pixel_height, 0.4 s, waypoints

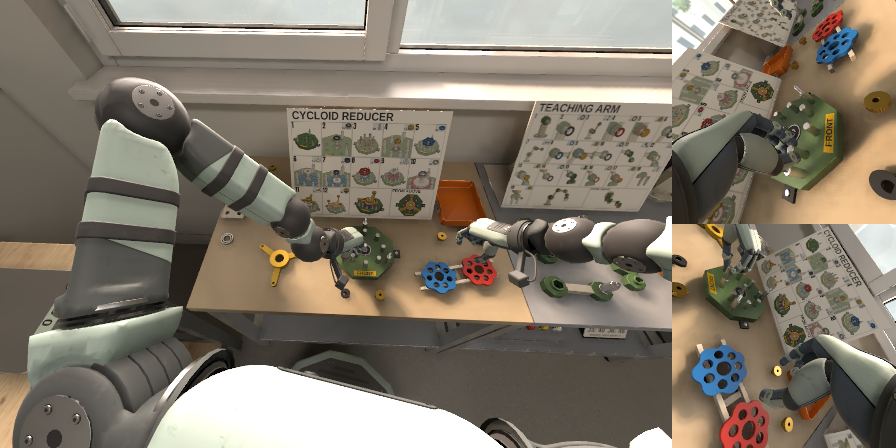R 305 515 271, 0 100 1, -54 -1 84, 26, tips 13 12 105, 12 66 105, 5 36 62, -9 34 56. L 40 582 292, 6 100 3, -73 6 -68, 3, tips 13 -31 104, 21 -48 106, 6 -45 105, -8 -36 47. Base. Head 12 56. Camera 636, 0 83 55, 100 0 0

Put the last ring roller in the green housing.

R468249121500500500501t500499500i500500500m500500500r500500500 L351255047500500500497t502489496i498508497m500503499r500500500 B500500500
